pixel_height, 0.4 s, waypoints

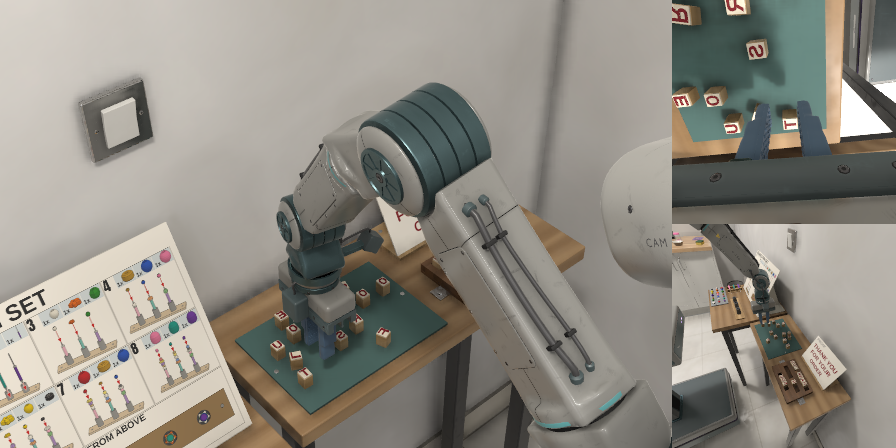R -53 996 929, 0 100 0, 61 0 -79, 24. Base. Camera 1056, -2 64 76, 100 3 0

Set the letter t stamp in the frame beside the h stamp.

R306359046500500500500 B500500500
